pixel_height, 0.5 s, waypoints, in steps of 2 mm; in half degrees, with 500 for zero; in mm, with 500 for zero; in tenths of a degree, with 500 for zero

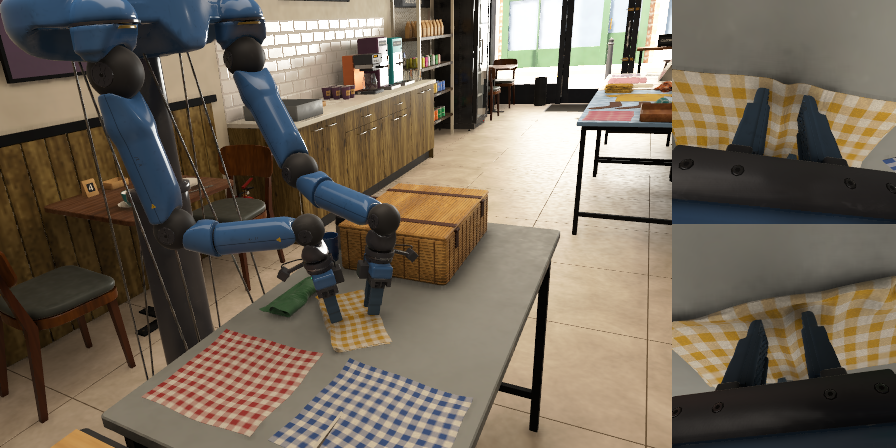R -52 627 1093, 19 98 3, -17 0 99, 35. L 41 626 1112, -18 98 -4, 17 0 -99, 30. Base. Camera 1451, -3 34 94, 100 7 0

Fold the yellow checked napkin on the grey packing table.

R332304422500500501500 L373297422500500499500 B499501500
